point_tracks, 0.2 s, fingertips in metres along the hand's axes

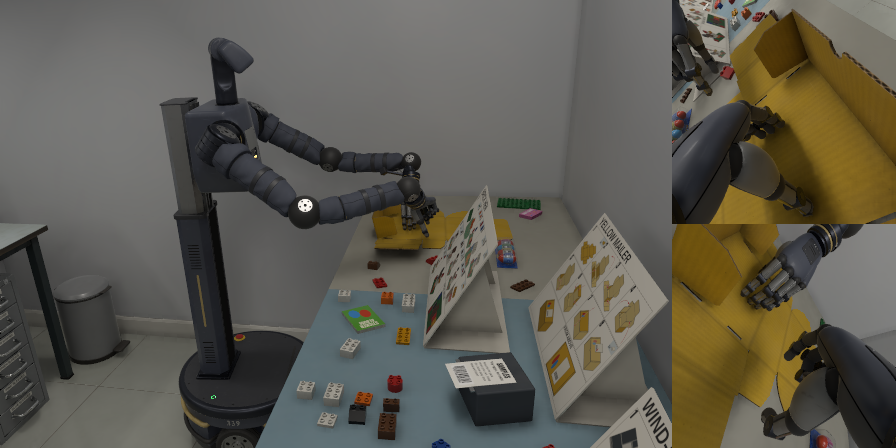R 293 12 1770, 40 82 40, 17 -50 85, 43, tips 15 7 121, 15 88 124, 6 44 75, -10 40 66, -21 39 60. L 257 -8 1985, 7 94 33, 17 -34 93, 92, tips 15 7 125, 21 -100 125, 2 -101 125, -13 -100 121, -28 -100 105. Base. Camera 726, -5 -93 -36
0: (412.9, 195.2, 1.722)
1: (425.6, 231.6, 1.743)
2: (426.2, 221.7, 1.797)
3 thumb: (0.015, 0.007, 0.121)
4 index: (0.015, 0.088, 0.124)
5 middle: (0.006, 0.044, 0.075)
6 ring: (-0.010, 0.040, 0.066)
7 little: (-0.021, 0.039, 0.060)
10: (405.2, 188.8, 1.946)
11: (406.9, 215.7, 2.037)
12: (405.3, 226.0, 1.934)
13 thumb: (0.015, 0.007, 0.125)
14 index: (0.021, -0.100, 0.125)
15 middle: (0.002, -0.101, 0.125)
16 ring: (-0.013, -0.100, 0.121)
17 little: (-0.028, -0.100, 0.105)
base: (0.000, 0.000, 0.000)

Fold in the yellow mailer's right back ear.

0: (417.6, 199.0, 1.723)
1: (429.7, 235.2, 1.745)
2: (429.7, 226.0, 1.797)
3 thumb: (0.015, 0.009, 0.115)
4 index: (0.015, 0.084, 0.116)
6 ring: (-0.010, 0.040, 0.067)
10: (406.1, 196.5, 1.955)
11: (406.7, 223.0, 2.043)
12: (405.8, 232.9, 1.953)
13 thumb: (0.015, -0.002, 0.127)
14 index: (0.021, -0.095, 0.126)
15 middle: (0.003, -0.098, 0.126)
16 ring: (-0.013, -0.100, 0.122)
17 little: (-0.027, -0.100, 0.105)
